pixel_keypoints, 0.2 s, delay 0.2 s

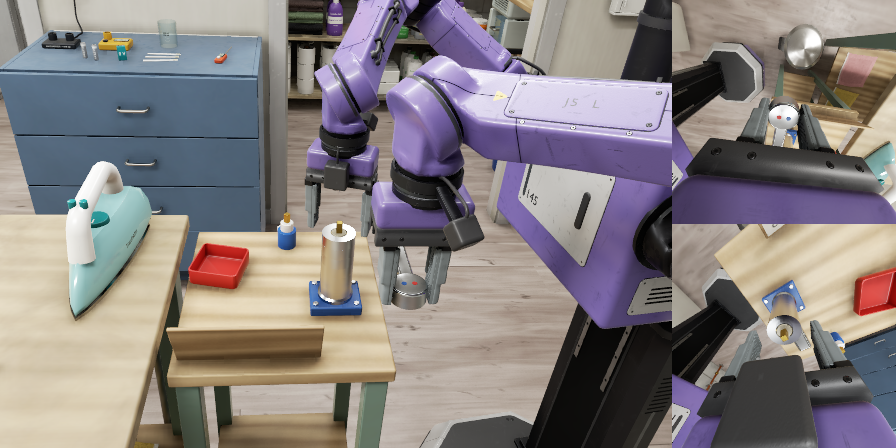R 5 -4 862, -5 84 54, -97 -17 18, 72. L 81 71 626, -5 84 54, -100 0 -9, 41. Base. Camera 623, 5 -84 -54

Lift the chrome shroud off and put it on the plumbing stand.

R506405513531518512474502512 L586453500549594501594594499 B500500500
